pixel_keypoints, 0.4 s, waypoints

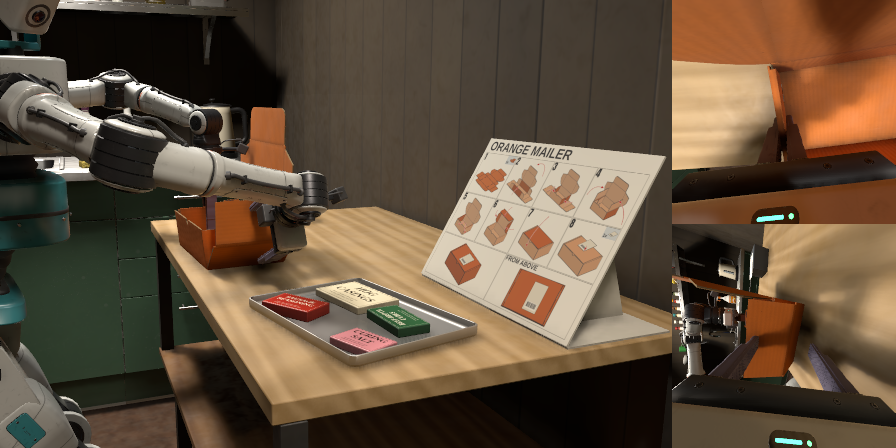R -144 17 1293, -39 25 89, 18 97 -19, 93. L -299 17 1605, 1 98 20, 42 17 -89, 9. Base. Camera 1169, 0 -98 -19

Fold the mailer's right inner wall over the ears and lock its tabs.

R431472548410464542416527547 L373436501376511503374509498 B500500500
